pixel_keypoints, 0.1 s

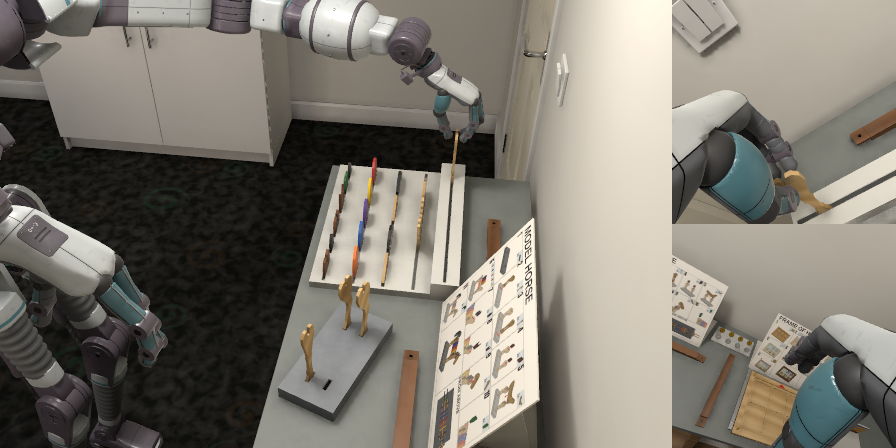R -269 116 825, 2 76 65, 95 18 -24, 119, tips 21 -14 152, 30 130 154, 6 130 155. L 288 -220 1762, 5 76 64, -99 -6 15, 16, tips 21 -40 153, 34 -75 154, 9 -76 154. Base. Camera 1152, -2 -76 -65

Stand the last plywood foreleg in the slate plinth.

Rt500500500i500500500 L621298501612363501624363501t500496500i500504500m500505500 B500500500
